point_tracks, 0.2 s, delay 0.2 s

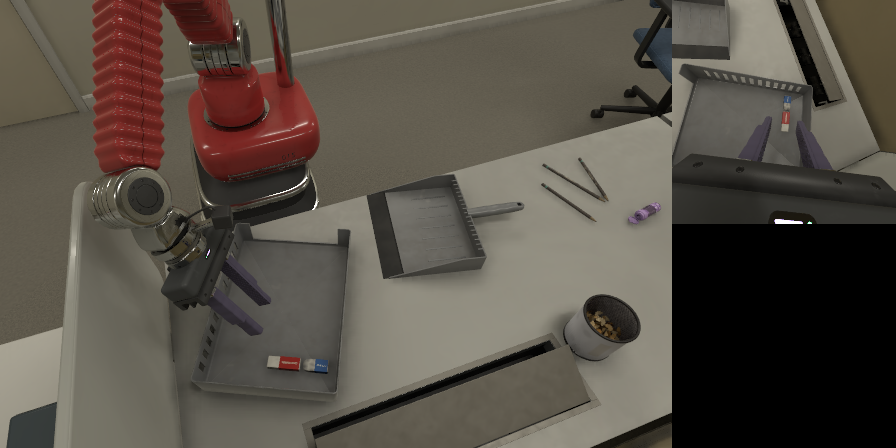R -129 147 688, 47 65 59, -13 72 -69, 45. Camera 791, -2 -61 -79
0: (208.6, 269.4, 0.617)
1: (261.3, 295.6, 0.710)
2: (251.0, 330.0, 0.665)

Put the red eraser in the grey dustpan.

0: (222.9, 312.2, 0.631)
1: (267.1, 329.5, 0.732)
2: (258.2, 365.9, 0.690)
